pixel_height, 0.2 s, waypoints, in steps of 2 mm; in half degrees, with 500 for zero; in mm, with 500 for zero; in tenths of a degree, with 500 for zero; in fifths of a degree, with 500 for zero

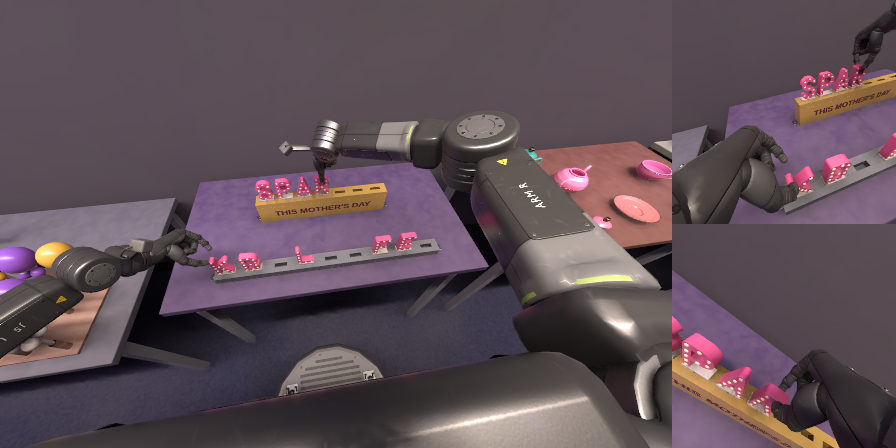R -46 493 571, 0 100 0, -14 0 99, 6, tips 15 31 124, 16 59 126, 7 45 63, -10 43 56, -22 42 51. L -352 535 299, 49 87 8, 15 0 -99, 18, tips 15 -24 124, 15 -70 126, 6 -43 74, -10 -40 66, -22 -39 59. Base. Head -8 52. Camera 1416, 0 80 60, 100 0 0

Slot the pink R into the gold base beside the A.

R321174462500500500494t500501500i500499500m500500500r500500500l500500500 L206255436500500499501t500500500i500500500m500500500r500500500l501501500 B500500500 E500500
